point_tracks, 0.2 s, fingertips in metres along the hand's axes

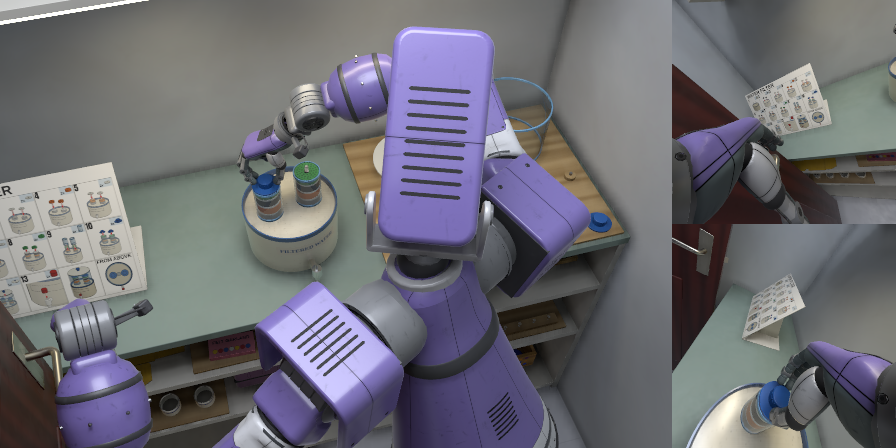R -147 -96 1454, 4 62 78, -98 -12 14, 34, tips 15 23 124, 24 72 125, 7 72 125, -10 40 66. L -385 196 1135, 3 62 78, 67 56 -48, 96, tips 15 12 123, 21 -106 124, 4 -106 125, -13 -107 122. Base. Camera 1307, -3 -63 -78
0: (257.3, 135.6, 1.360)
1: (277.0, 178.4, 1.450)
2: (252.0, 175.6, 1.458)
3 thumb: (0.015, 0.023, 0.124)
4 index: (0.024, 0.072, 0.125)
5 middle: (0.007, 0.072, 0.125)
6 ring: (-0.010, 0.040, 0.066)
10: (74.1, 303.9, 1.041)
11: (116.5, 367.0, 1.107)
12: (80.0, 320.8, 1.162)
13 thumb: (0.015, 0.012, 0.123)
14 index: (0.021, -0.106, 0.124)
15 middle: (0.004, -0.106, 0.125)
16 ring: (-0.013, -0.107, 0.122)
base: (0.000, 0.000, 0.000)

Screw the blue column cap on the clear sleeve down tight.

0: (257.5, 134.9, 1.361)
1: (276.9, 175.4, 1.456)
2: (251.1, 178.0, 1.453)
3 thumb: (0.015, 0.022, 0.124)
4 index: (0.024, 0.071, 0.125)
10: (74.2, 303.6, 1.041)
11: (116.6, 366.9, 1.107)
12: (80.1, 320.7, 1.162)
